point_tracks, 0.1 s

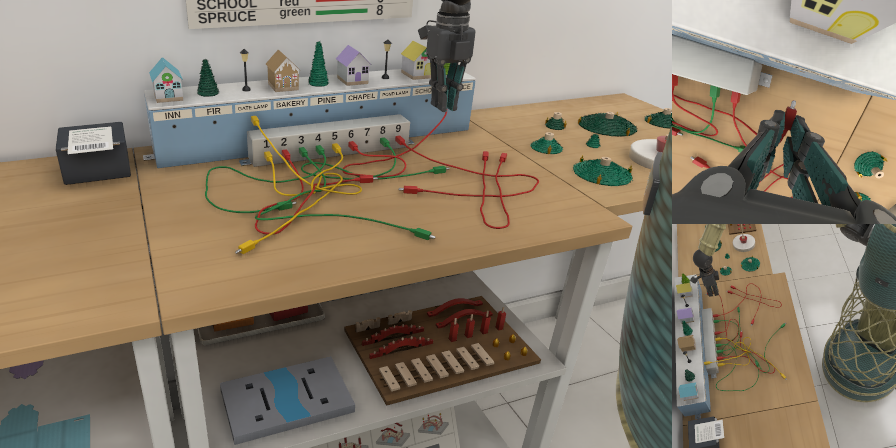R 227 -260 1218, -1 87 50, 94 -16 29, 11. Camera 1299, 2 -86 -51
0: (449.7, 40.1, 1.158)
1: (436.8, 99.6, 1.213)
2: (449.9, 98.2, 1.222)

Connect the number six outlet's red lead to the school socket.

0: (447.0, 44.3, 1.175)
1: (436.5, 102.3, 1.233)
2: (444.8, 101.4, 1.239)
